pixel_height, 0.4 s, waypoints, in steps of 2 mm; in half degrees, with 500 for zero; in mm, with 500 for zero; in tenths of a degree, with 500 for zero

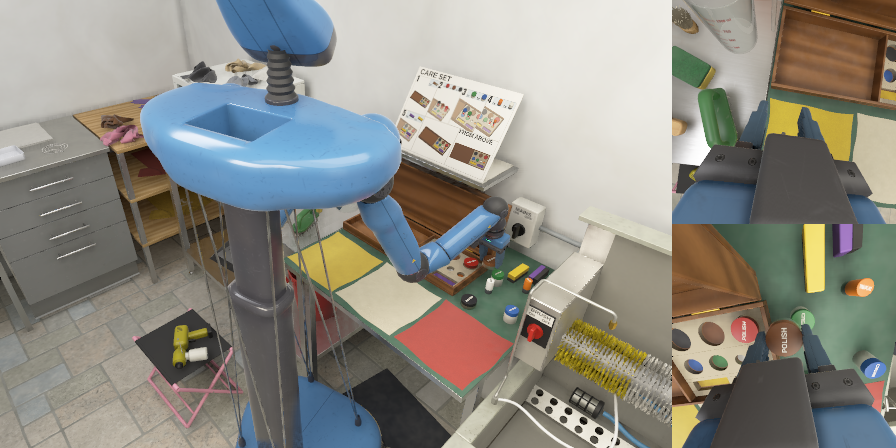R 518 999 1279, 15 98 12, 67 -1 -74, 48. L -6 921 1523, 42 83 37, 67 0 -75, 44. Base. Camera 1949, 0 56 83, 100 0 0

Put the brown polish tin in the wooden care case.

R459242473500500501494 L334201514 B500500500
